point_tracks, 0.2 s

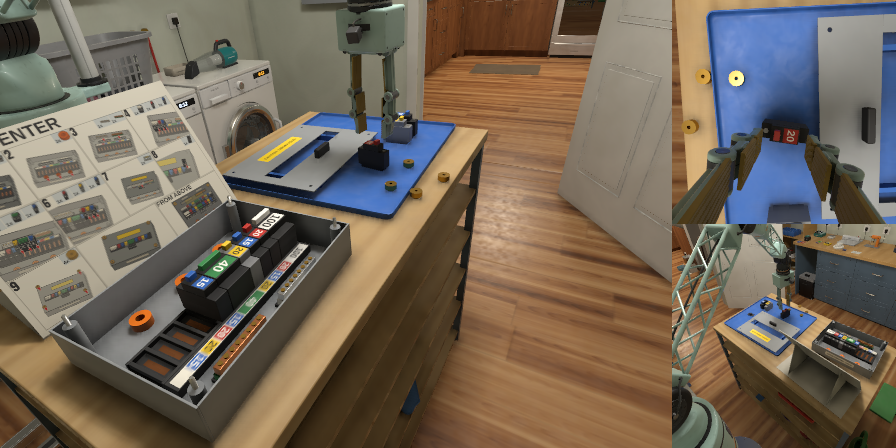R 88 -233 916, 9 83 55, -78 -29 55, 60. Base. Camera 1312, -9 -83 -55
0: (370.9, 69.0, 0.850)
1: (387.4, 125.4, 0.894)
2: (358.7, 120.5, 0.938)
base: (0.000, 0.000, 0.000)

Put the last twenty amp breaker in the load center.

0: (371.5, 74.7, 0.857)
1: (387.7, 130.4, 0.901)
2: (359.4, 125.2, 0.945)
